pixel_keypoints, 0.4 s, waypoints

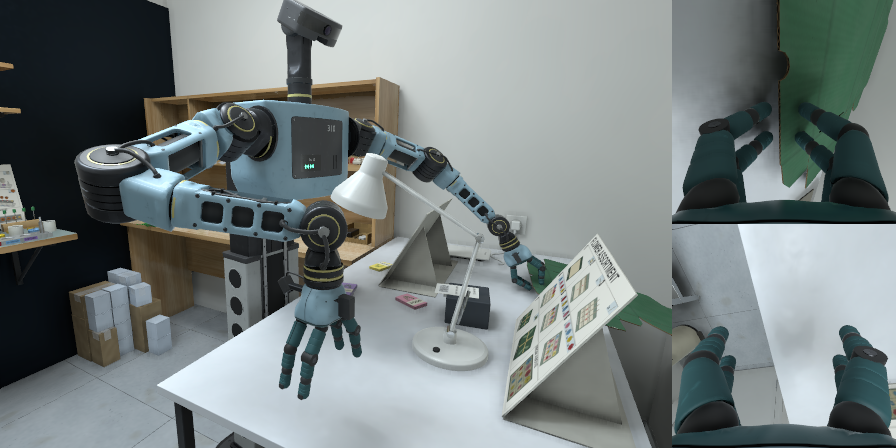R -19 218 572, -1 98 20, 61 -16 78, 112, tips 19 -66 131, 19 66 131, -19 66 131, -19 -66 131. L 653 192 1208, 52 85 -3, 76 -48 -44, 27, tips 19 22 130, 19 -20 130, -19 -20 130, -19 21 130. Base. Camera 1212, 1 -98 -21

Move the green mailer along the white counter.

R487598500457737500511680500t500500500i500500500m500500500r500500500 L678538491704580493698584484t500487497i500518494m500518494r500481494 B500500500
